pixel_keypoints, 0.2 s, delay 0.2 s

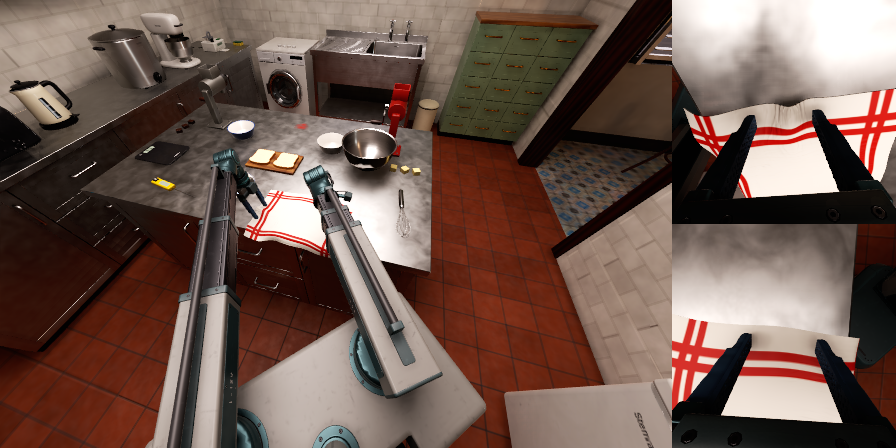R 14 17 858, 32 67 67, -30 74 -60, 72. L -315 -59 928, 23 66 71, 30 -74 60, 63. Camera 702, 0 -63 -78

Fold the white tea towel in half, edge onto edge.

R492471502506492501499519501 L409444502427469495419486508
